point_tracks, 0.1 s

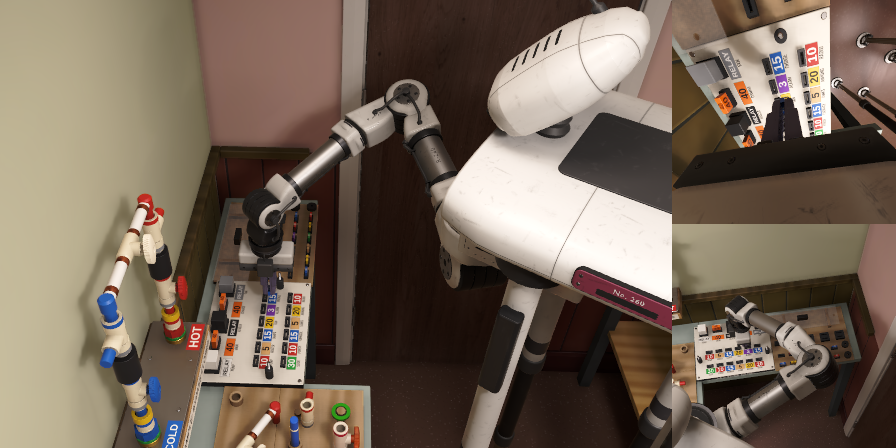R -146 139 1454, -1 75 66, 100 3 -1, 4. Base. Camera 1156, 1 -75 -66
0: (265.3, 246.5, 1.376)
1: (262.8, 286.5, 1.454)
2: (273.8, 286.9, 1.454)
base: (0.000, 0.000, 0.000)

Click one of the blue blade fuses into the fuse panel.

0: (257.8, 268.7, 1.357)
1: (256.5, 308.2, 1.435)
2: (265.8, 308.5, 1.435)
